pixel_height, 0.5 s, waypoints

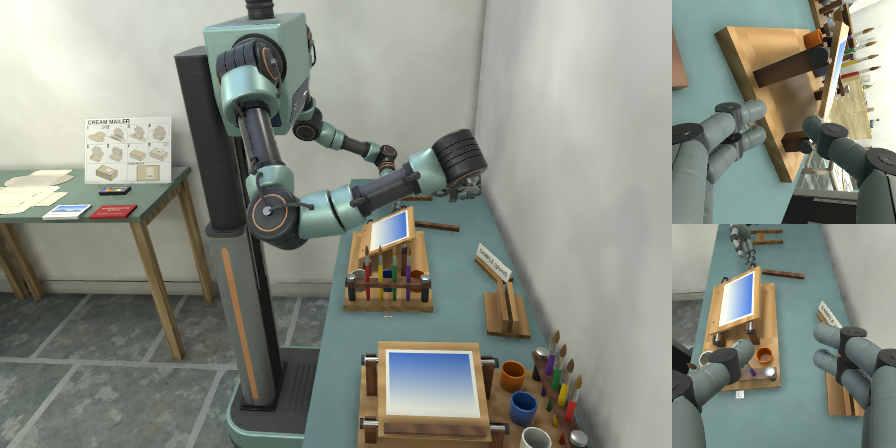R 211 406 862, 13 61 78, 99 -2 -14, 46, tips 0 -32 145, 12 31 146, -12 31 147. L 149 679 1365, 1 36 -93, -42 -84 -33, 28, tips 0 23 145, 12 -22 147, -12 -22 147. Base. Camera 767, -3 48 88, 100 6 0

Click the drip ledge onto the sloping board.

R447190361500500500501t500500500i500500500m500500500 L401197082568508491501t500500501i500500500m500500501
